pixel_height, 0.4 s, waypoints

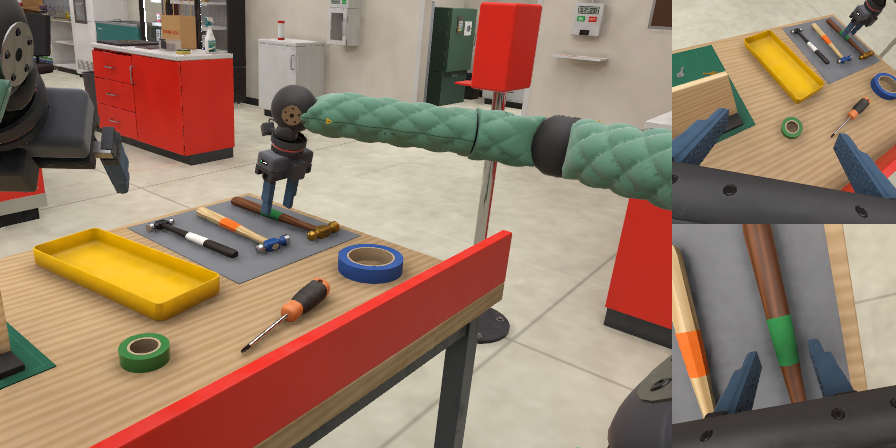R -104 398 1162, -16 98 15, 67 0 75, 50. L -250 160 518, -13 63 77, 99 3 15, 110. Camera 436, 1 35 94, 100 -4 0

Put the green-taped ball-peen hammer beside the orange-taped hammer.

R289168121520500522500 L050176276
